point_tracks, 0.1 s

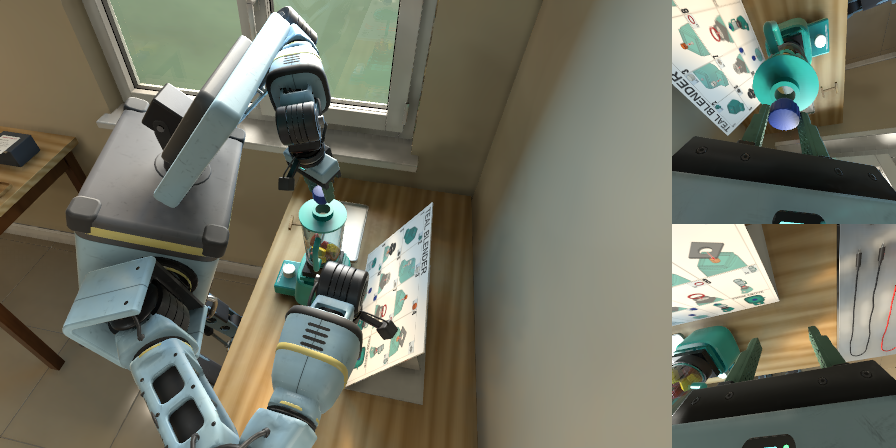R 9 240 802, -1 67 74, -19 72 -66, 66. L -33 -72 908, 16 52 84, -74 -50 45, 40. Base. Camera 1005, 1 -68 -74
0: (340.6, 314.2, 0.714)
1: (343.3, 325.7, 0.831)
2: (335.2, 366.2, 0.774)
10: (308.5, 155.1, 0.807)
11: (310.7, 184.5, 0.921)
12: (330.2, 196.9, 0.894)
base: (0.000, 0.000, 0.000)

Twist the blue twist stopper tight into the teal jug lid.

10: (308.7, 156.5, 0.809)
11: (313.1, 187.0, 0.920)
12: (328.0, 196.5, 0.900)
